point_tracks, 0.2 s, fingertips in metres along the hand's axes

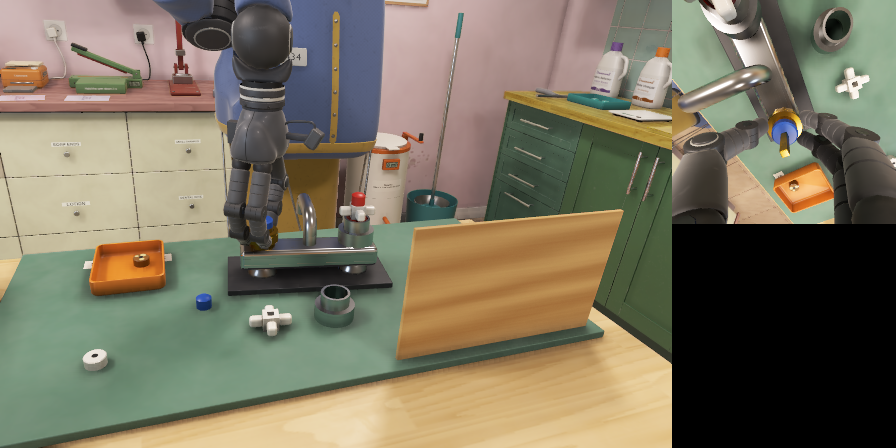R -110 3 730, -6 91 42, -25 39 -89, 37, tips 0 -31 176, 15 29 178, -15 28 178. Base. Camera 410, 6 -91 -41
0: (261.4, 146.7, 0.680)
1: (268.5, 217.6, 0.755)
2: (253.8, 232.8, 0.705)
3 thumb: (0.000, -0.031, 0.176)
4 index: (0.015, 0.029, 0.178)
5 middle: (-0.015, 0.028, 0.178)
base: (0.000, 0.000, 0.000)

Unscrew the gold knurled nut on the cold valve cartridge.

0: (262.1, 144.9, 0.679)
1: (268.8, 217.0, 0.752)
2: (254.2, 230.7, 0.705)
3 thumb: (0.000, -0.032, 0.176)
4 index: (0.015, 0.030, 0.178)
5 middle: (-0.015, 0.028, 0.179)
